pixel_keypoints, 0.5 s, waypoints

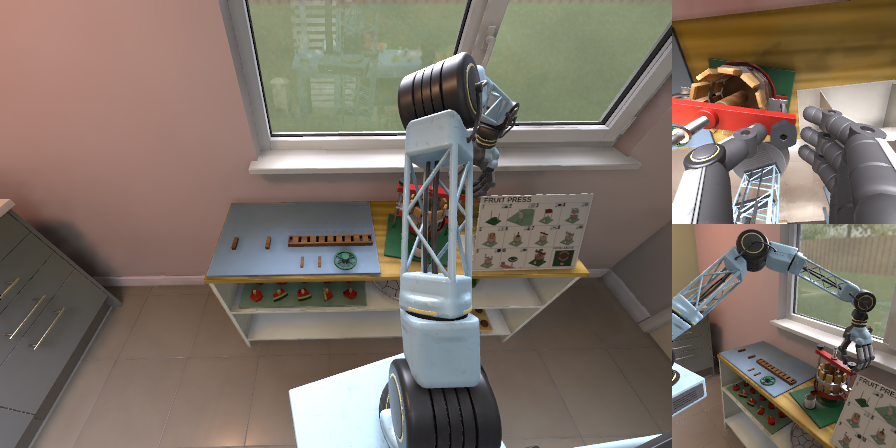R 479 -135 1007, 0 69 72, 99 9 -9, 45, tips 0 -35 176, 30 33 178, 0 33 178, -30 33 178. Camera 918, 0 -69 -72

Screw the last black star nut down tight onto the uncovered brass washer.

R640402500624449484631439517t500500500i500500500m500501500r500500500
